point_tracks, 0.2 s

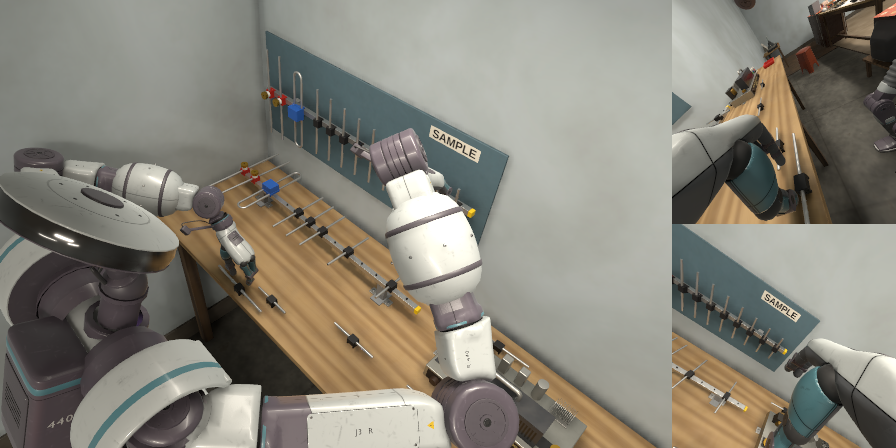R 171 -15 1062, -4 73 68, 73 -44 52, 119, tips 21 -14 152, 30 130 154, 6 130 155. L -292 158 1484, -4 73 68, -82 -42 40, 26, tips 21 -26 153, 22 -90 155, 9 -54 93. Base. Camera 1211, 4 -73 -68
0: (421.7, 172.3, 0.980)
1: (391.5, 230.5, 1.026)
2: (432.7, 203.0, 1.098)
3: (0.021, -0.014, 0.152)
4: (0.030, 0.130, 0.154)
5: (0.006, 0.130, 0.155)
10: (235.9, 247.4, 1.402)
11: (234.4, 271.1, 1.494)
12: (245.5, 278.0, 1.475)
13: (0.021, -0.026, 0.153)
14: (0.022, -0.090, 0.155)
15: (0.009, -0.054, 0.093)
base: (0.000, 0.000, 0.000)

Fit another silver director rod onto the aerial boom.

0: (421.3, 172.2, 0.980)
1: (391.2, 230.3, 1.026)
2: (432.5, 202.8, 1.097)
10: (234.9, 247.2, 1.400)
11: (232.5, 272.3, 1.487)
12: (246.1, 276.6, 1.477)
13: (0.022, -0.025, 0.154)
14: (0.021, -0.091, 0.155)
15: (0.009, -0.055, 0.093)
